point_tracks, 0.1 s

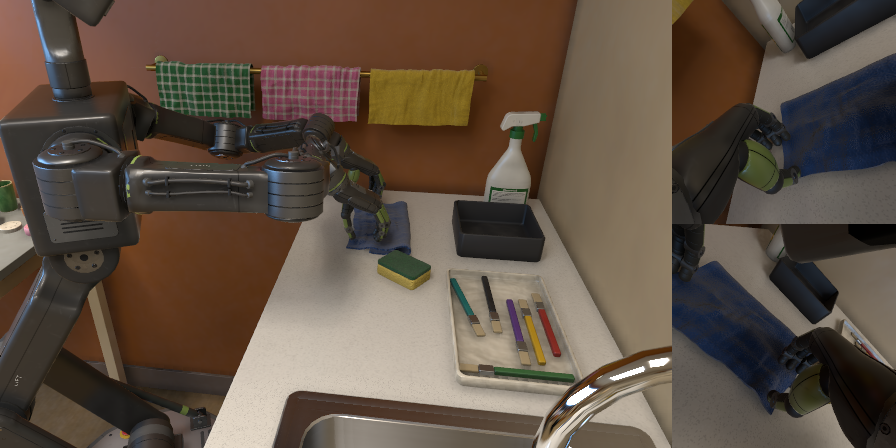R 64 20 1135, 5 89 46, 100 -8 4, 38, tips 15 20 124, 21 74 126, 4 73 126, -13 74 121, -28 76 109. L 76 -64 1298, 6 88 48, -97 17 -19, 38, tips 15 -20 124, 21 -73 126, 4 -74 125, -13 -75 122, -27 -76 109. Base. Camera 1483, 0 -89 -46
0: (361.8, 183.1, 1.079)
1: (350.4, 233.1, 1.134)
2: (376.1, 231.0, 1.136)
3: (0.015, 0.020, 0.124)
4: (0.021, 0.074, 0.126)
5: (0.004, 0.073, 0.126)
6: (-0.013, 0.074, 0.121)
7: (-0.028, 0.076, 0.109)
10: (362.6, 154.7, 1.241)
11: (353.6, 200.2, 1.293)
12: (375.0, 196.6, 1.304)
13: (0.015, -0.020, 0.124)
14: (0.021, -0.073, 0.126)
15: (0.004, -0.074, 0.125)
16: (-0.013, -0.075, 0.122)
17: (-0.027, -0.076, 0.109)
base: (0.000, 0.000, 0.000)

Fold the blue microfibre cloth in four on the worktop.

0: (361.9, 186.3, 1.082)
1: (350.7, 236.0, 1.136)
2: (376.0, 233.9, 1.139)
5: (0.004, 0.074, 0.126)
10: (362.9, 157.4, 1.245)
11: (353.9, 202.7, 1.297)
12: (375.3, 199.0, 1.308)
15: (0.004, -0.074, 0.126)
